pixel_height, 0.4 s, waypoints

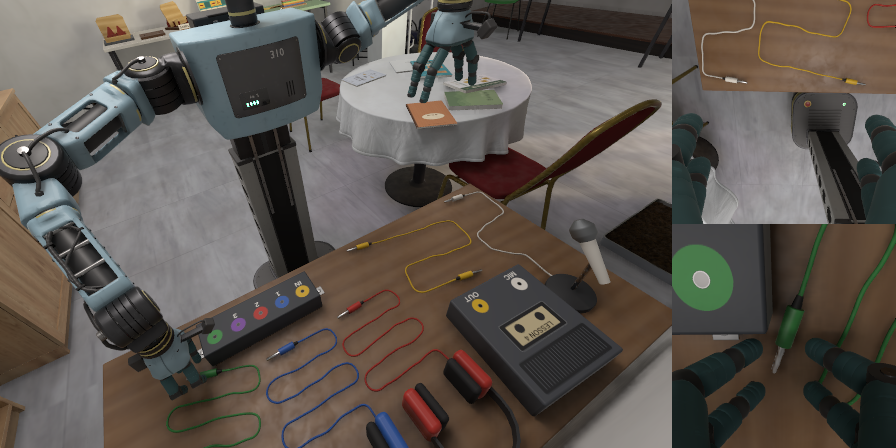R -347 622 246, 0 100 0, 50 0 -86, 29, tips 19 -23 131, 19 23 131, -19 23 131, -19 -23 131. L 201 262 673, 0 100 0, -86 0 -51, 112, tips 19 66 131, 19 -66 131, -19 -66 131, -19 66 131. Base. Camera 661, -6 69 72, 100 9 0

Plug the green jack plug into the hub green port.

R194376015500500500490t500506500i500496500m500496500r500505500 L442084399 B500500500
